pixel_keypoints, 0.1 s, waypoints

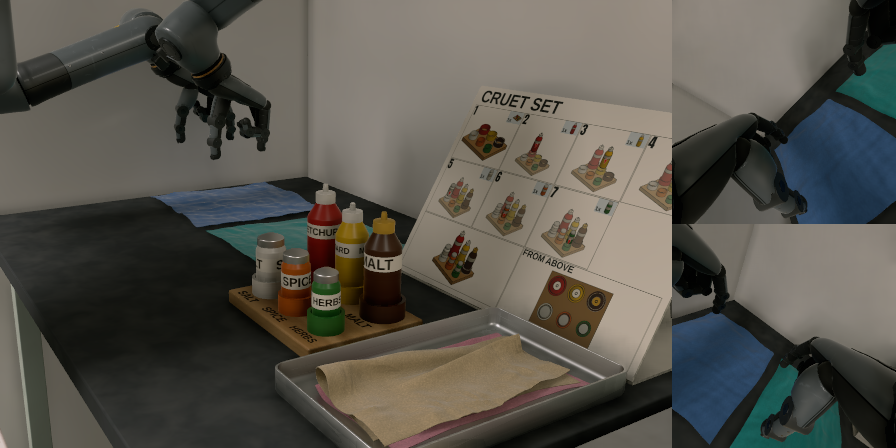R -161 -130 1315, -4 93 35, 82 -17 55, 52, tips 17 0 124, 28 92 125, 6 44 75, -13 41 66. L -249 -173 1478, -4 93 37, -88 14 -45, 52, tips 16 0 123, 28 -93 125, 6 -44 75, -13 -40 66. Base. Camera 390, 1 -96 -28

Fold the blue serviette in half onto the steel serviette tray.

R421320547400422546434415547t500500500i500500500m500500501r500500500 L380305538362398537399392538t500500500i500500500m500501500r500500499 B500500500
